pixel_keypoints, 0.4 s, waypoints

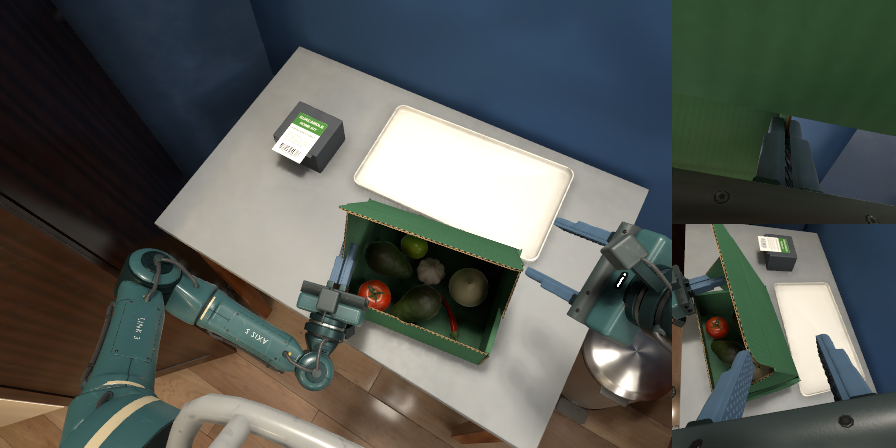R 257 33 570, -36 -29 88, 47 -88 -10, 57. L 23 45 834, 29 -94 19, -94 -23 27, 2. Base. Camera 946, -10 -42 -90

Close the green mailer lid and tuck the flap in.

R718502543645535550673436558 L492637500508536501517539503
